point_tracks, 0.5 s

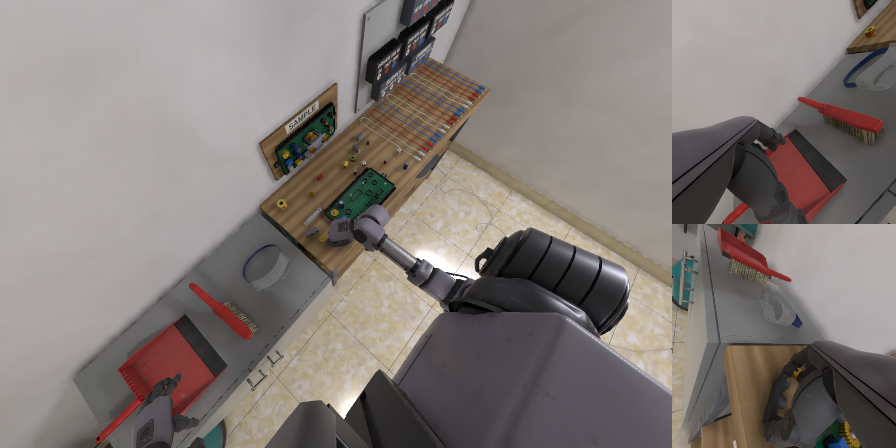R 10 69 863, -2 36 93, -100 0 -2, 33, tips 15 13 124, 23 76 125, 5 45 63, -12 43 55, -28 40 51. L -386 449 567, -9 37 92, 63 74 -24, 96, tips 15 12 123, 26 -105 124, 5 -106 125, -16 -106 122, -40 -102 103. Base. Camera 1666, 0 -36 -93
0: (338.6, 230.8, 0.751)
1: (344.3, 241.0, 0.864)
2: (330.7, 241.0, 0.863)
3: (0.015, 0.013, 0.124)
4: (0.023, 0.076, 0.125)
5: (0.005, 0.045, 0.063)
6: (-0.012, 0.043, 0.055)
7: (-0.028, 0.040, 0.051)
10: (151.0, 421.2, 0.456)
11: (193.6, 422.0, 0.553)
12: (172.4, 379.3, 0.581)
13: (0.015, 0.012, 0.123)
14: (0.026, -0.105, 0.124)
15: (0.005, -0.106, 0.125)
16: (-0.016, -0.106, 0.122)
17: (-0.040, -0.102, 0.103)
base: (0.000, 0.000, 0.000)

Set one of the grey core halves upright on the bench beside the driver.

0: (338.6, 230.5, 0.748)
1: (344.8, 240.8, 0.860)
2: (330.3, 240.7, 0.859)
3: (0.015, 0.010, 0.124)
4: (0.023, 0.079, 0.126)
6: (-0.012, 0.042, 0.056)
7: (-0.028, 0.039, 0.051)
10: (151.0, 421.2, 0.456)
11: (193.7, 422.0, 0.553)
12: (172.4, 379.3, 0.581)
